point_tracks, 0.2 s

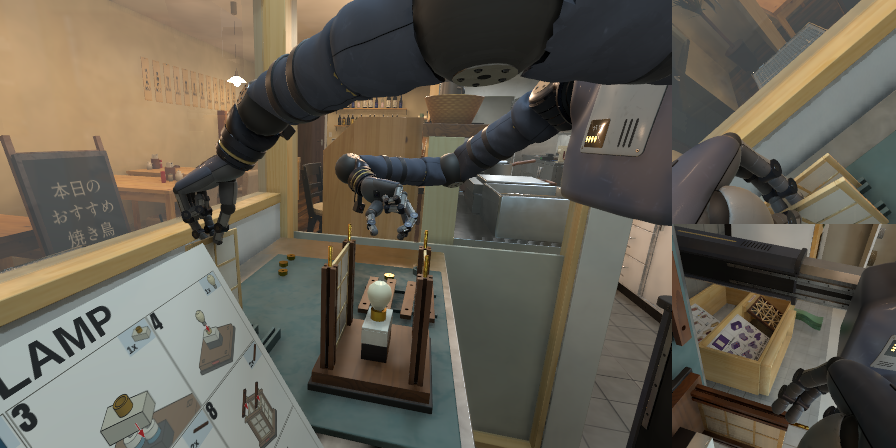R 104 13 703, -17 68 -71, 98 4 -20, 36, tips 15 21 124, 24 72 125, 6 73 125, -10 40 66, -21 39 59. L -196 18 562, -3 97 25, 96 10 -28, 0, tips 15 -40 124, 24 -53 126, 6 -55 125, -10 -42 56, -22 -41 51. Base. Camera 380, 2 -97 -24
0: (390.4, 192.6, 0.788)
1: (372.6, 229.1, 0.708)
2: (401.0, 230.3, 0.697)
3: (0.015, 0.021, 0.124)
4: (0.024, 0.072, 0.125)
5: (0.006, 0.073, 0.125)
6: (-0.010, 0.040, 0.066)
7: (-0.021, 0.039, 0.059)
10: (208.4, 158.5, 0.532)
11: (218.1, 235.1, 0.559)
12: (207.4, 233.7, 0.565)
13: (0.015, -0.040, 0.124)
14: (0.024, -0.053, 0.126)
15: (0.006, -0.055, 0.125)
16: (-0.010, -0.042, 0.056)
17: (-0.022, -0.041, 0.051)
base: (0.000, 0.000, 0.000)

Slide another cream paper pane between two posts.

0: (390.6, 192.5, 0.787)
1: (372.8, 229.0, 0.708)
2: (401.3, 230.2, 0.696)
7: (-0.021, 0.039, 0.060)
10: (224.2, 134.9, 0.525)
11: (233.0, 213.7, 0.552)
12: (223.1, 212.1, 0.560)
13: (0.017, -0.059, 0.117)
14: (0.022, -0.043, 0.122)
15: (0.005, -0.047, 0.121)
16: (-0.010, -0.043, 0.056)
17: (-0.021, -0.041, 0.052)
